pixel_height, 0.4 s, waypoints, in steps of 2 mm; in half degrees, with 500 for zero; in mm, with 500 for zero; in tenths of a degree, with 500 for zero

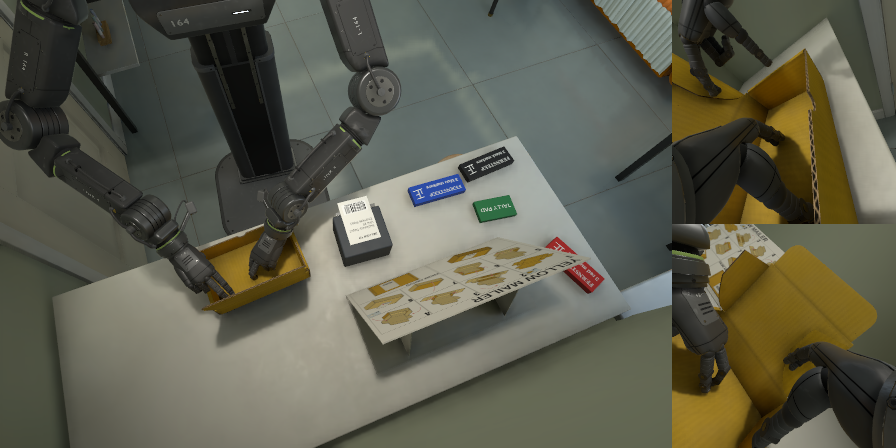R -261 872 228, 18 97 -18, 68 -26 -69, 81, tips 13 -10 103, 20 89 104, 6 88 105, -8 34 55, -18 33 50. L -171 967 308, -1 100 -3, 59 3 81, 81, tips 14 8 103, 20 -88 105, 5 -90 105, -8 -34 56, -18 -33 50. Base. Camera 1740, 0 92 39, 100 0 0

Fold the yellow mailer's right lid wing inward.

R211278433501495501499t500500500i500500500m499507498r500500499l500500500 L267259381503500499499t500498500i500499499m500500501l500500500 B500500500
